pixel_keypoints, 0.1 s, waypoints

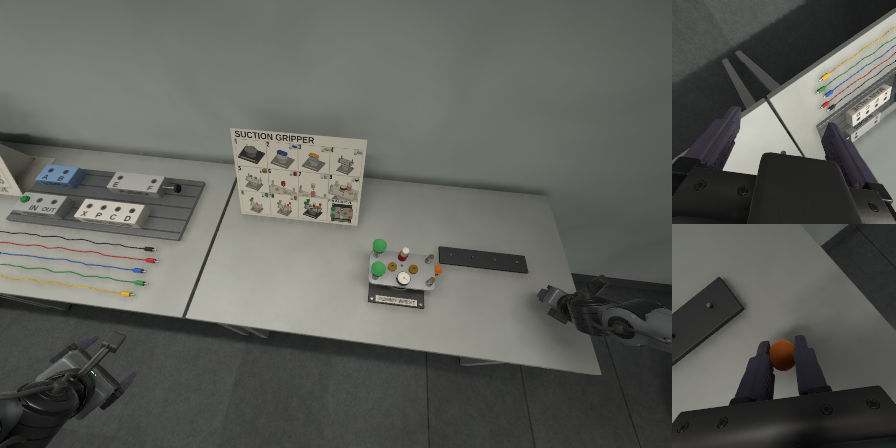R 618 213 790, 29 7 96, 81 51 -28, 26. L -454 275 542, -32 13 94, -64 -76 -12, 94. Base. Camera 850, 0 -49 -87

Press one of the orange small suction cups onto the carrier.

R725616486698598486711610488 L237743499 B501500500
